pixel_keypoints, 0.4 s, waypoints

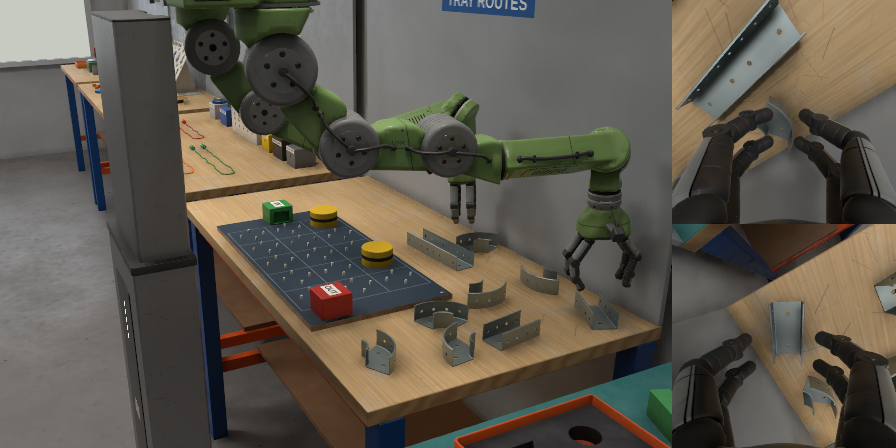R 508 105 1383, 8 93 35, -100 8 2, 70, tips 18 -43 147, 18 43 147, -18 43 147, -18 -43 147. L 312 -22 1747, 11 93 35, 23 -37 90, 28, tips 18 24 147, 18 -20 147, -18 -20 147, -18 20 147. Base. Camera 1475, -2 -94 -34

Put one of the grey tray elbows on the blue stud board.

R764493500786576499737582500t500500500i500500500m500500500r500500500 L635412504637479502641486507t500497499i500500500m500500500r500500500 B500500500
